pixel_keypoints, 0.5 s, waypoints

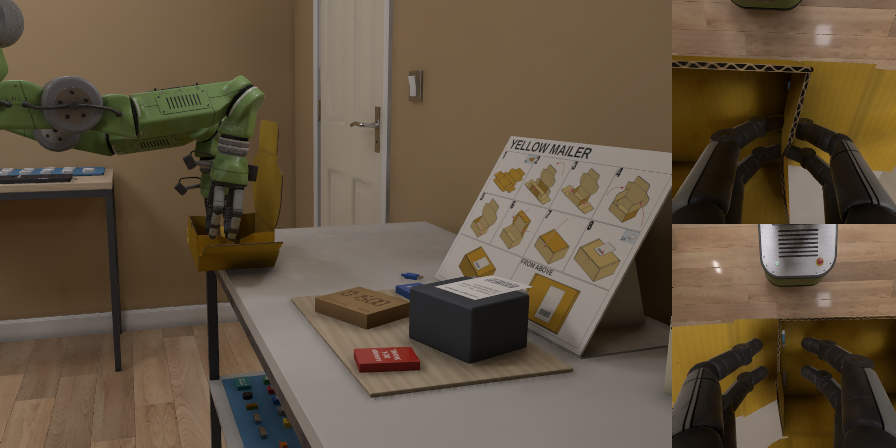R -225 11 1370, -17 98 14, -28 -18 94, 42, tips 18 -31 147, 18 27 147, -18 27 147, -18 -27 147. L -254 27 1590, 12 97 22, -29 -18 94, 0, tips 19 7 146, 18 -6 141, -18 -6 141, -18 7 141. Base. Camera 1123, 0 -98 -18

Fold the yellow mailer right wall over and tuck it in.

R401397443405500449398483463t500491500i500512500m500511500r500489500 L380440500387516500388519500t500483491i500517490m500515492r500484492 B500500500
